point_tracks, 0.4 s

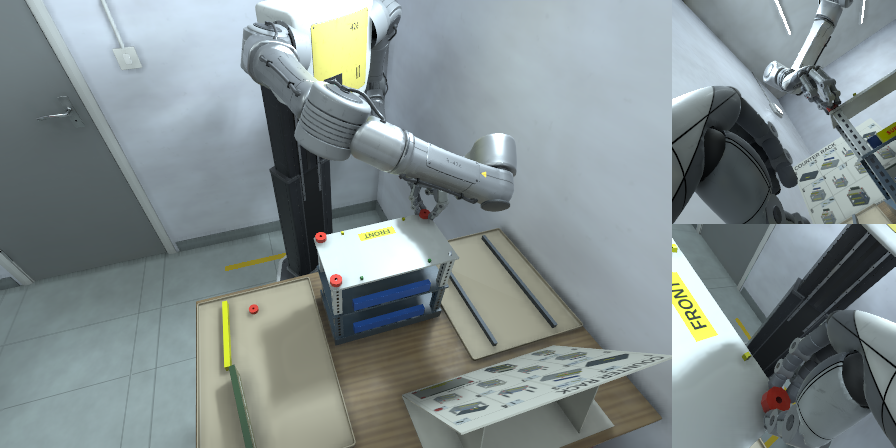R 224 -31 869, 2 70 71, -69 -51 52, 16, tips 16 33 133, 26 67 135, 6 64 134, -12 46 60. L 257 -142 1135, 18 92 -34, -6 35 93, 19, tips 12 -8 134, 22 -42 120, 5 -43 116, -11 -41 115. Base. Camera 871, -2 -71 -71
0: (433.4, 171.5, 0.783)
1: (430.7, 214.0, 0.859)
2: (418.7, 206.9, 0.878)
3: (0.016, 0.033, 0.133)
4: (0.026, 0.067, 0.135)
5: (0.006, 0.064, 0.134)
6: (-0.012, 0.046, 0.060)
10: (404.6, 148.3, 1.175)
11: (412.2, 182.3, 1.153)
12: (415.4, 176.8, 1.117)
13: (0.012, -0.008, 0.134)
14: (0.022, -0.042, 0.120)
15: (0.005, -0.043, 0.116)
16: (-0.011, -0.041, 0.115)
base: (0.000, 0.000, 0.000)

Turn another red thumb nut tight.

0: (434.1, 172.6, 0.785)
1: (428.7, 213.5, 0.864)
2: (421.9, 209.0, 0.876)
3: (0.017, 0.064, 0.120)
4: (0.023, 0.051, 0.129)
5: (0.006, 0.053, 0.129)
10: (404.7, 148.3, 1.175)
11: (412.4, 182.3, 1.153)
12: (415.6, 176.8, 1.117)
13: (0.011, -0.008, 0.134)
14: (0.021, -0.042, 0.120)
